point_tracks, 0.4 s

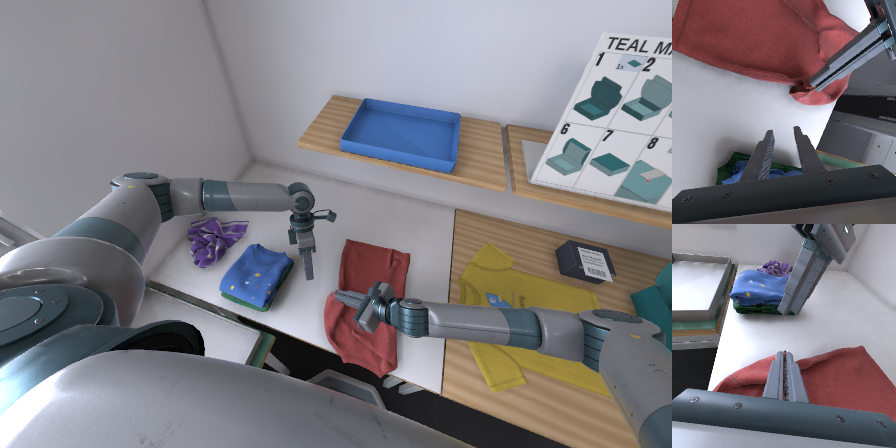R 14 223 764, -65 3 76, 57 -65 50, 4. L -89 153 791, 3 86 51, 23 49 -84, 36. Base. Head 18 52. Camera 1595, 0 -61 -79
0: (368.2, 303.1, 0.672)
1: (337.2, 297.6, 0.758)
2: (341.5, 291.5, 0.770)
10: (303.9, 239.6, 0.730)
11: (308.8, 276.1, 0.767)
12: (306.3, 264.8, 0.815)
base: (0.000, 0.000, 0.000)
head: (0.315, 0.909)

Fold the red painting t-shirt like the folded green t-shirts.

0: (369.5, 301.6, 0.661)
1: (337.7, 296.5, 0.746)
2: (342.3, 289.8, 0.759)
10: (305.3, 235.2, 0.744)
11: (307.6, 273.0, 0.770)
12: (310.9, 262.7, 0.821)
